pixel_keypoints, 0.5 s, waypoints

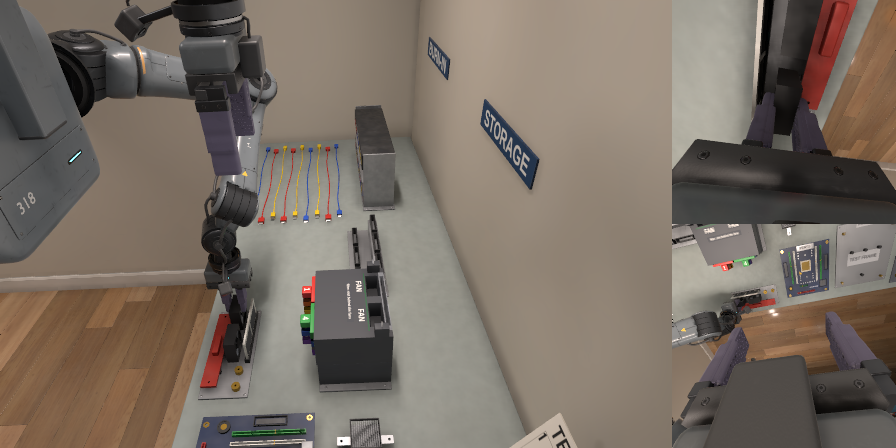R -118 -95 504, 4 82 58, 2 58 -82, 94. L -237 191 1020, 4 82 58, -100 4 1, 24. Base. Camera 806, -4 -82 -58

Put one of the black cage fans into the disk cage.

R378215500 L392476393394547401410546401 B500500500
